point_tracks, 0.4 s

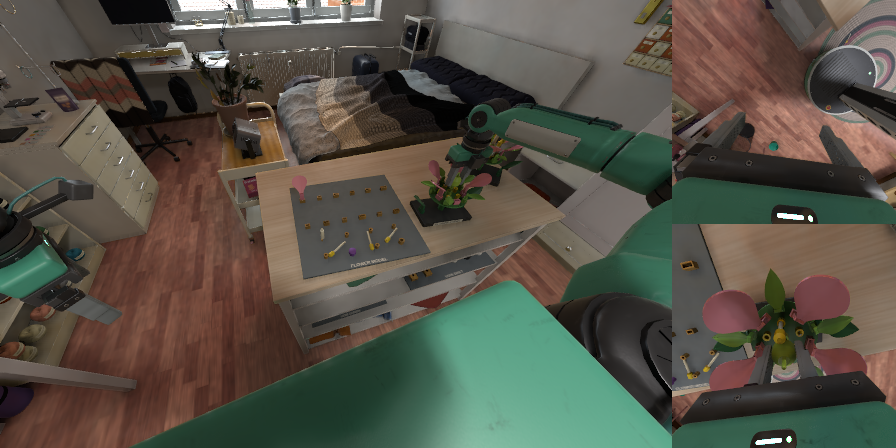R 386 -140 727, -1 64 77, 97 -17 15, 31. L -386 109 354, -1 65 76, 82 44 -37, 110. Base. Camera 1447, 1 -65 -76
0: (471.5, 146.4, 0.635)
1: (446.9, 180.9, 0.723)
2: (461.1, 178.7, 0.731)
10: (7.7, 248.9, 0.263)
11: (109.3, 316.1, 0.330)
12: (74.8, 270.3, 0.378)
base: (0.000, 0.000, 0.000)

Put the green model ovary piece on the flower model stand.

0: (470.7, 147.9, 0.638)
1: (450.6, 181.4, 0.729)
2: (456.1, 180.6, 0.732)
